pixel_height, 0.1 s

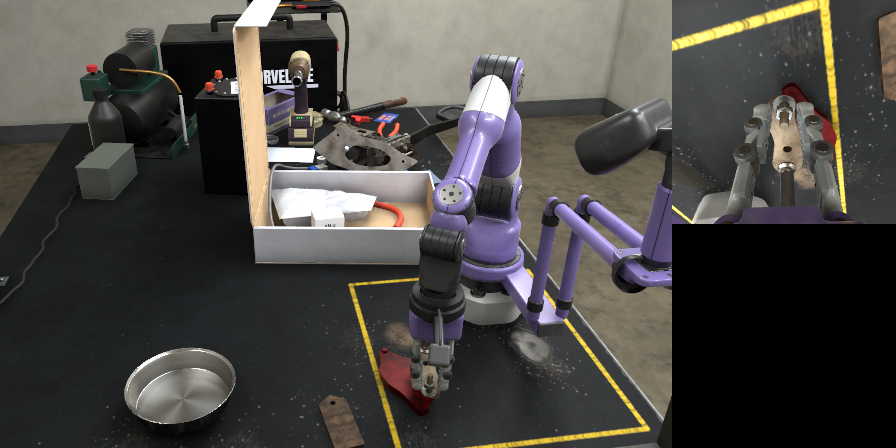R 125 590 654, 0 100 0, -100 0 5, 21. Camera 658, 0 48 88, 100 0 0

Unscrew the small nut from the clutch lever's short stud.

R429377068500516500489
